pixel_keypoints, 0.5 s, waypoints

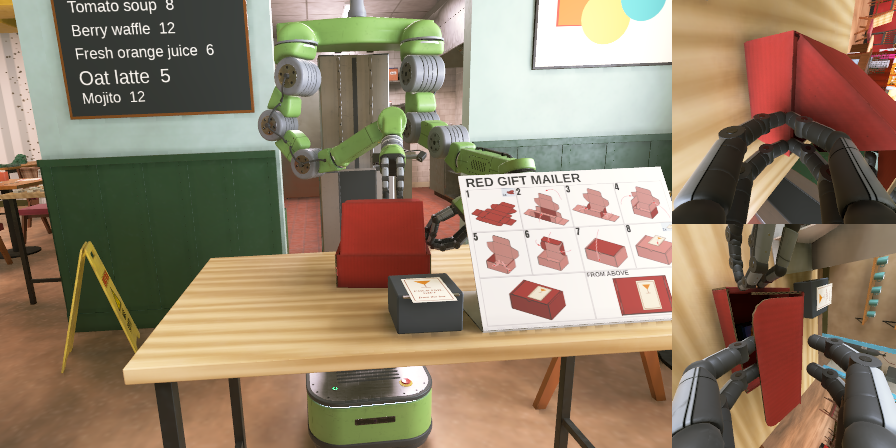R 144 -75 1092, -6 85 -53, -11 -53 -84, 53, tips 18 -35 146, 18 35 147, -18 35 146, -18 -35 146. L 241 43 1070, -74 63 23, -66 -75 -8, 0, tips 18 7 147, 18 -5 146, -18 -1 144, -18 11 149. Base. Camera 368, -4 -98 -22

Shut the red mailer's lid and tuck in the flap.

R555362418555435426555406412t500500501i500500500m500500500r500500500 L631486504590525504597538505t500492497i500507497m500503498r500482494 B500500500
